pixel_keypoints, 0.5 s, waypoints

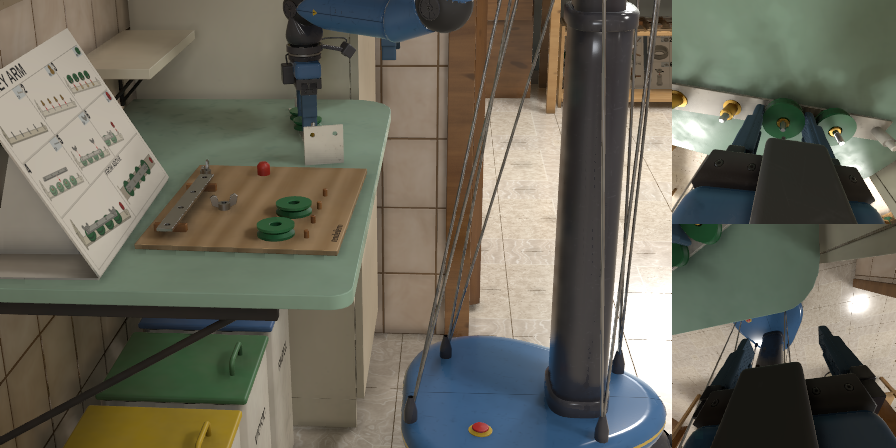R 113 -360 2194, 3 93 36, 13 -36 92, 94. L -56 -203 2100, 3 93 36, -16 -36 92, 55. Base. Camera 597, -2 -93 -36

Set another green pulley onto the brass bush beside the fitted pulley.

R553151500 L468256500468336503474354497 B500500500
